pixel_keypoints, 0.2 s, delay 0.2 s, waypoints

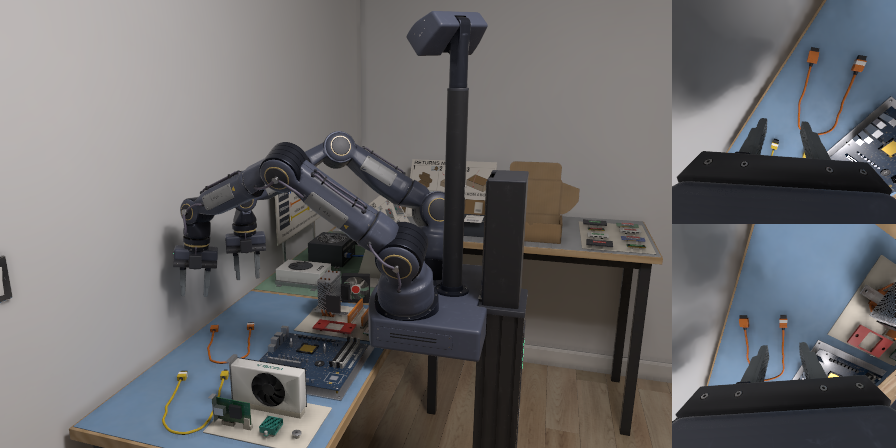R -254 146 1697, 3 97 23, 98 -7 17, 44. L -378 180 1577, -10 97 24, 98 5 20, 48. Base. Camera 748, -2 -96 -26

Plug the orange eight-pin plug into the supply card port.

R411557511402617512423614509 L360582517370644517346643519 B500500500
